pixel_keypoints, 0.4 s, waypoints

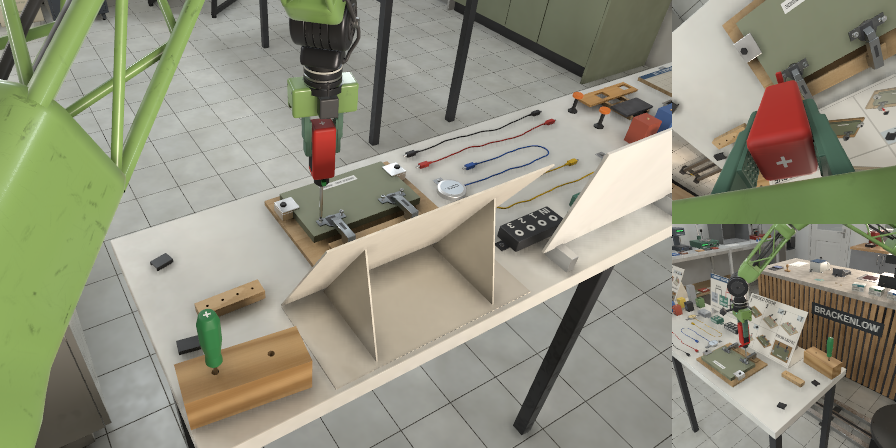R -26 -132 1020, -3 75 66, 96 -15 22, 41. Base. Camera 776, 3 -75 -66

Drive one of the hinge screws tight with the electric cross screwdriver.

R486306505471397505498392503 B500500500
